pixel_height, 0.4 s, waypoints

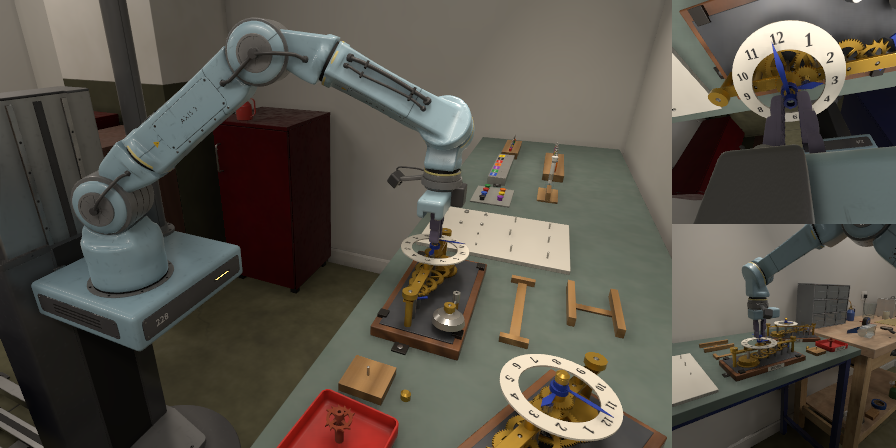R 185 339 722, 1 100 -1, -43 -1 -90, 14. Base. Camera 461, 0 41 91, 100 0 0

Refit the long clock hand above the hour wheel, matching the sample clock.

R436235113500500500487
